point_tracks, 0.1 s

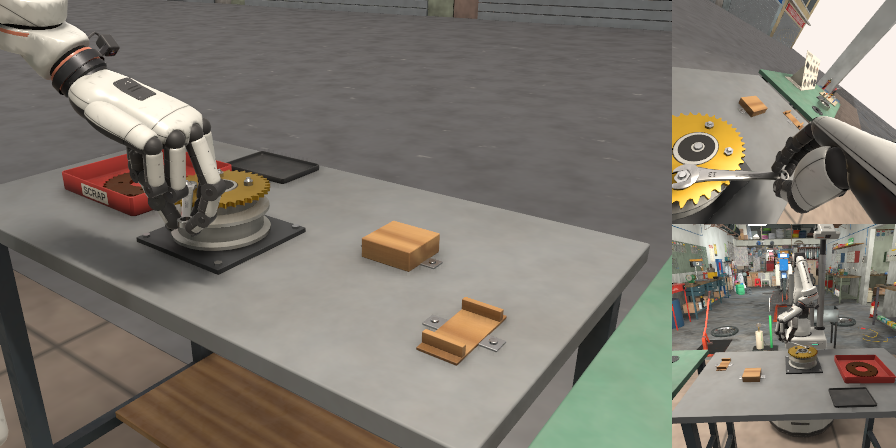R -191 -11 833, 12 91 39, 94 2 -33, 8, tips 18 52 175, 35 77 177, 8 85 179, -15 61 80, -31 60 72. Base. Camera 409, -1 -92 -39
0: (161.6, 121.2, 0.786)
1: (173.3, 213.9, 0.837)
2: (192.5, 214.2, 0.828)
3: (0.018, 0.052, 0.175)
4: (0.035, 0.077, 0.177)
5: (0.008, 0.085, 0.179)
6: (-0.015, 0.061, 0.080)
7: (-0.031, 0.060, 0.072)
base: (0.000, 0.000, 0.000)

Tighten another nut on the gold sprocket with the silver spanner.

0: (145.6, 121.1, 0.786)
1: (160.5, 213.8, 0.836)
2: (172.9, 215.0, 0.827)
3: (0.023, 0.080, 0.164)
4: (0.031, 0.066, 0.173)
5: (0.008, 0.070, 0.172)
7: (-0.031, 0.059, 0.072)
base: (0.000, 0.000, 0.001)
